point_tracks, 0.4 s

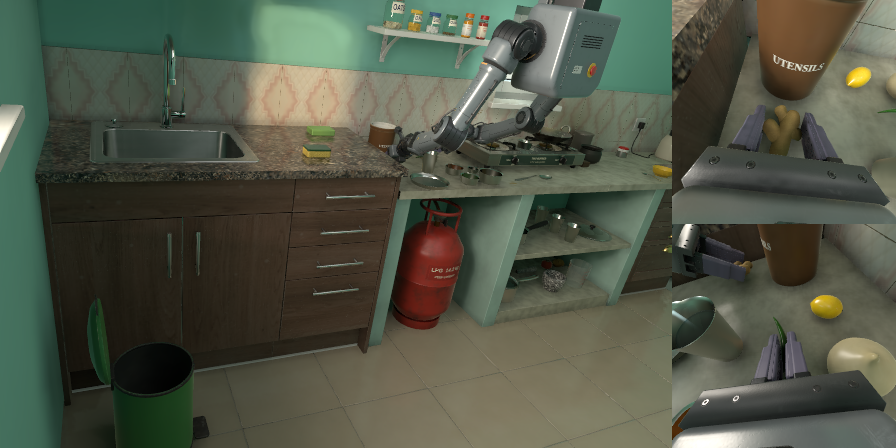R 429 -327 2364, -87 50 5, -21 -45 87, 11. L 240 -292 2243, -34 16 93, 94 -2 35, 51. Base. Camera 1481, 13 -90 -41
0: (448.9, 140.3, 2.359)
1: (427.7, 154.4, 2.351)
2: (425.3, 152.2, 2.378)
10: (401.4, 149.3, 2.132)
11: (396.0, 157.5, 2.255)
12: (381.6, 157.1, 2.230)
base: (0.000, 0.000, 0.000)

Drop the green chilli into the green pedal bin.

0: (451.0, 124.5, 2.329)
1: (429.3, 140.4, 2.349)
2: (427.8, 137.8, 2.373)
10: (408.7, 136.3, 2.079)
11: (401.5, 146.9, 2.201)
12: (388.0, 147.0, 2.174)
